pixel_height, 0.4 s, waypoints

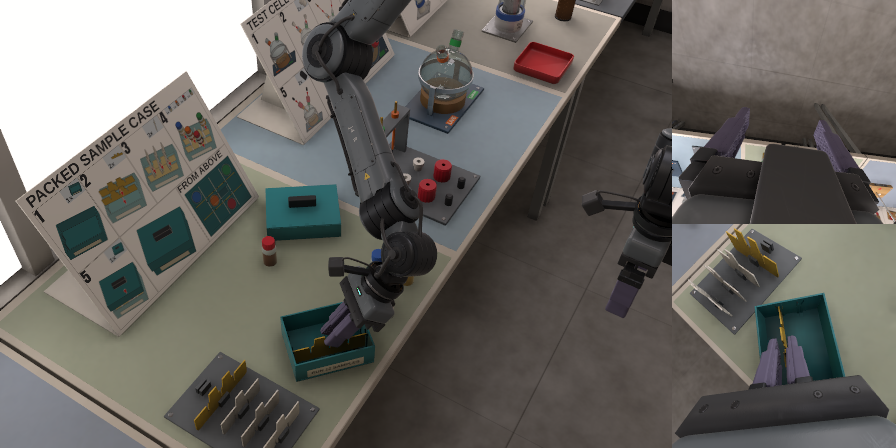R -3 1051 737, -57 80 -17, -28 0 96, 13. L 429 851 687, -1 100 0, -54 -1 -84, 94. Base. Camera 1112, 0 73 69, 100 0 0

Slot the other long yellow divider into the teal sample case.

R326322102500493500515 B500500500
